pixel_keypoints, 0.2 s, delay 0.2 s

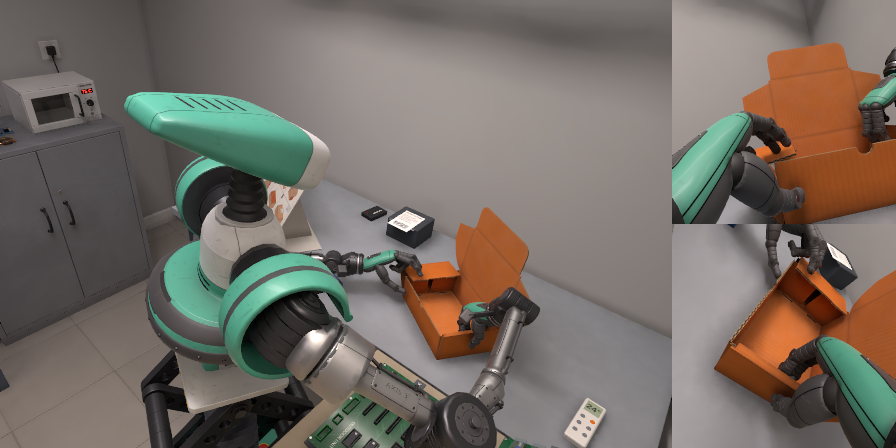R 325 283 1072, -2 86 51, -23 -50 84, 10, tips 15 35 124, 22 60 124, 6 60 123, -10 43 54, -22 41 51. L 204 157 1212, 76 65 2, -64 75 14, 52, tips 15 -13 125, 24 -80 126, 5 -79 124, -10 -40 66, -21 -39 60. Base. Camera 843, 5 -84 -54

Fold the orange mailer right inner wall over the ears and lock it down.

R647629491638690495634681487t504529487i499489496m499491496r500500501l500500500 L542546476562603484577585487t500500500i500500500m500527491r500500500l500500500 B500500500
